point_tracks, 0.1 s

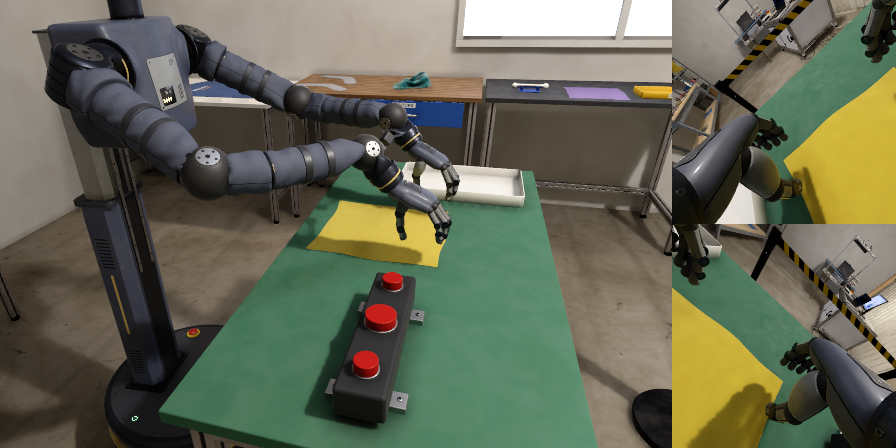R 184 22 1002, 11 89 44, 98 -2 -19, 60, tips 15 9 125, 21 84 126, 4 85 125, -12 85 122, -27 86 109. L 251 -76 1187, 10 90 42, -90 -10 43, 60, tips 15 -9 124, 21 -85 126, 4 -85 126, -12 -85 122, -27 -86 109. Base. Camera 542, -3 -89 -46
0: (418.3, 181.5, 0.949)
1: (401.4, 233.4, 1.009)
2: (438.7, 232.6, 0.994)
3: (0.015, 0.009, 0.125)
4: (0.021, 0.084, 0.126)
5: (0.004, 0.085, 0.125)
6: (-0.012, 0.085, 0.122)
7: (-0.027, 0.086, 0.109)
10: (431.6, 148.2, 1.137)
11: (417.1, 192.4, 1.204)
12: (448.0, 194.6, 1.170)
13: (0.015, -0.009, 0.124)
14: (0.021, -0.085, 0.126)
15: (0.004, -0.085, 0.126)
16: (-0.012, -0.085, 0.122)
17: (-0.027, -0.086, 0.109)
base: (0.000, 0.000, 0.000)

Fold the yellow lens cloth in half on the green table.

0: (421.7, 187.4, 0.954)
1: (405.7, 239.0, 1.014)
2: (442.9, 237.7, 0.998)
5: (0.004, 0.084, 0.125)
10: (434.7, 153.3, 1.141)
11: (421.1, 197.3, 1.208)
12: (452.0, 199.0, 1.173)
16: (-0.012, -0.084, 0.122)
base: (0.000, 0.000, 0.001)
